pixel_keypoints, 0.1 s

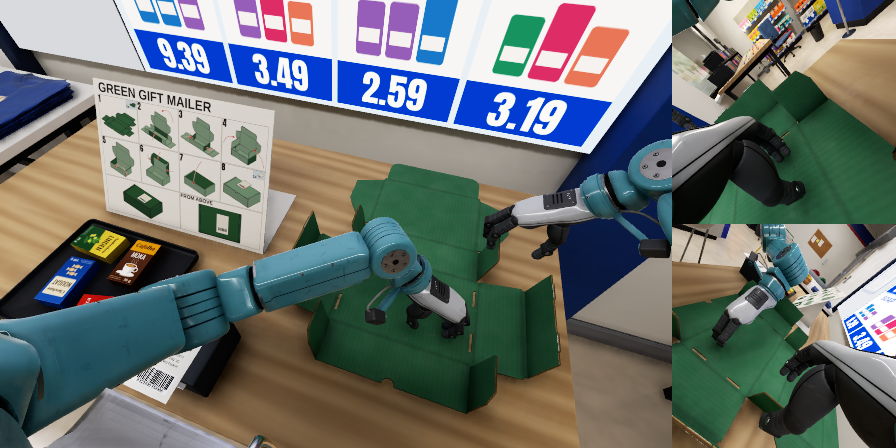R 316 41 574, 1 62 78, -94 -27 22, 60, tips 15 10 124, 21 86 126, 4 86 125. L 171 186 591, 0 64 77, -98 -16 13, 41, tips 16 -20 124, 21 -76 125, 5 -75 125. Base. Head 19 50. Camera 595, 0 -64 -77

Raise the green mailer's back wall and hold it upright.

R699463539689536537650521531t500505500i500492500m500491500 L612622497576660499613671496t500501500i500500500m500500500 B500500500 E501500
